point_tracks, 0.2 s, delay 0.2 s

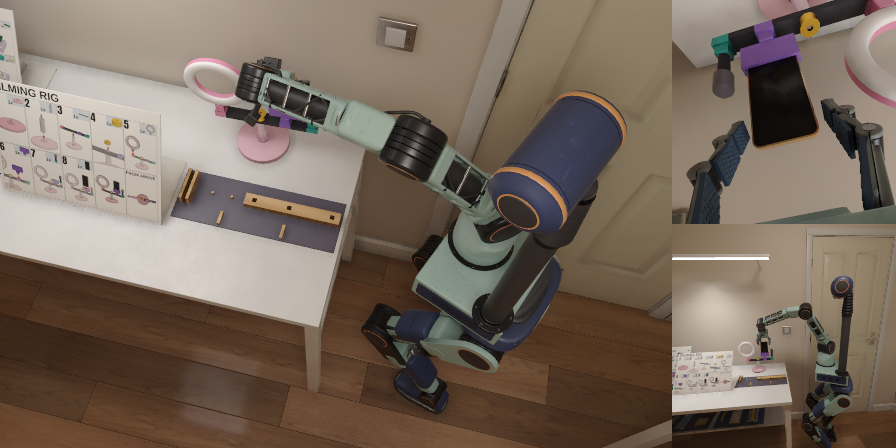R -122 -326 1550, 11 -22 97, -98 -19 7, 88. Base. Camera 1511, 2 -45 -89
0: (271.2, 81.3, 1.434)
1: (304.6, 84.7, 1.546)
2: (258.6, 76.4, 1.554)
base: (0.000, 0.000, 0.000)

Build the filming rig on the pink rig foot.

0: (269.2, 81.5, 1.413)
1: (303.2, 84.9, 1.526)
2: (256.6, 76.5, 1.533)
